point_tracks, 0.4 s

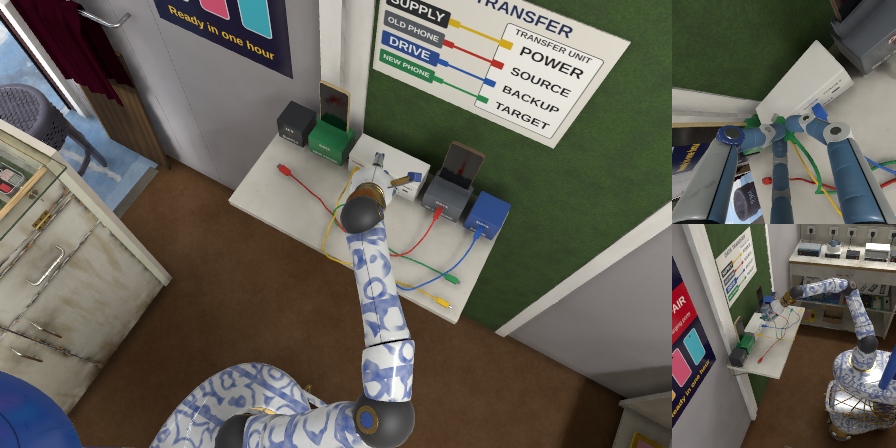R 91 -113 1104, 18 -40 90, -15 89 43, 7, tips 0 -7 141, 14 2 144, -14 2 144. Base. Camera 1089, 1 -41 -91
0: (370.0, 190.0, 0.996)
1: (377.7, 165.2, 1.098)
2: (375.4, 176.9, 1.110)
3: (0.000, -0.007, 0.141)
4: (0.014, 0.002, 0.144)
5: (-0.014, 0.002, 0.144)
base: (0.000, 0.000, 0.000)

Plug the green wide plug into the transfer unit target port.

0: (375.1, 213.3, 1.041)
1: (393.9, 193.3, 1.140)
2: (390.6, 200.8, 1.149)
4: (0.001, 0.001, 0.138)
5: (0.000, 0.001, 0.138)
